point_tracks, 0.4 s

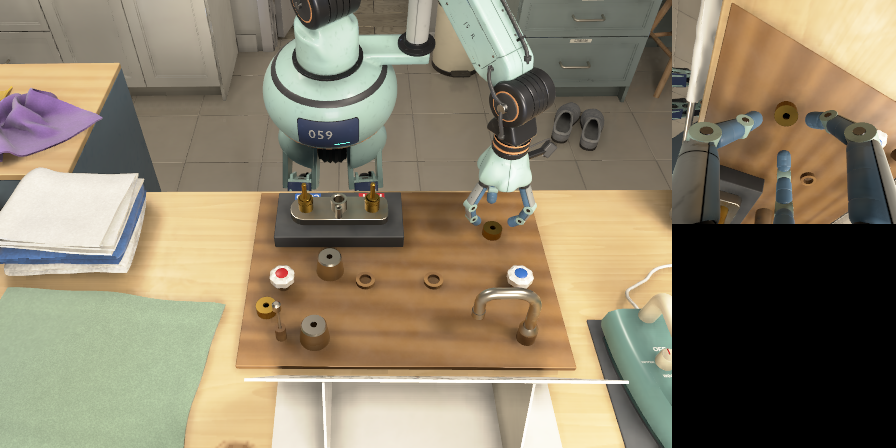R 288 -23 1121, 2 68 74, -8 74 -67, 57, tips 0 -36 147, 31 18 146, -32 18 147. Base. Camera 1738, -3 -68 -73
0: (505.2, 161.1, 1.033)
1: (491.1, 195.7, 1.147)
2: (495.2, 226.0, 1.095)
3: (0.000, -0.036, 0.147)
4: (0.031, 0.018, 0.146)
5: (-0.032, 0.018, 0.147)
base: (0.000, 0.000, 0.000)

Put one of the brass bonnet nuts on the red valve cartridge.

0: (505.5, 167.6, 1.041)
1: (491.5, 201.2, 1.155)
2: (495.6, 231.7, 1.104)
4: (0.032, 0.019, 0.146)
